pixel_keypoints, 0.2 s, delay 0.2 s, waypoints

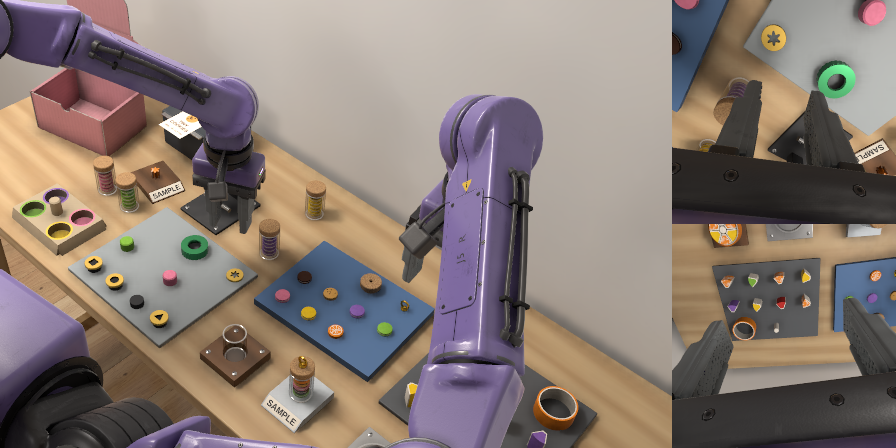R 129 71 918, -7 72 69, -82 -44 38, 94. L -161 -8 1274, -7 72 69, -96 -23 14, 38. Base. Camera 983, 7 -72 -69

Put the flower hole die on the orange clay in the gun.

R635476500 L397457507380536507416550506 B500500500
